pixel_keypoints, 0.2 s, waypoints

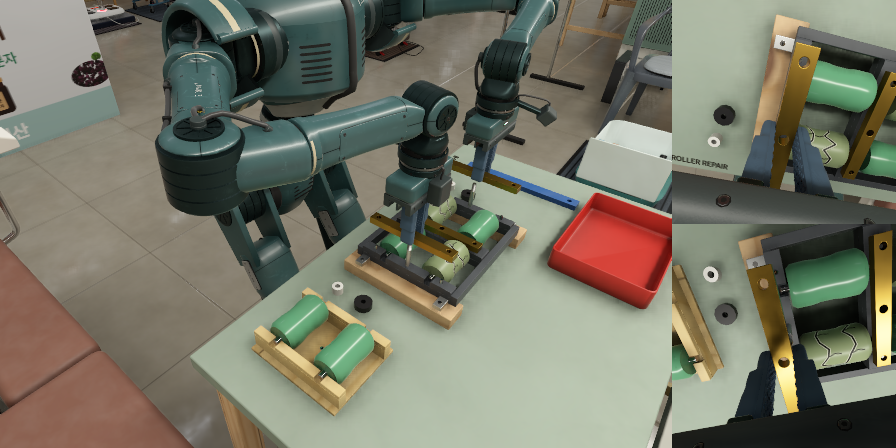R 122 13 734, 0 78 62, 65 -47 60, 18. L 274 -99 872, 1 78 62, -65 47 -59, 18. Base. Camera 600, -1 -78 -62

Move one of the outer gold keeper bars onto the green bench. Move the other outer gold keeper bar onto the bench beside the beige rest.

R588438466573543471584527468 L673334507654427509662417505 B500500500
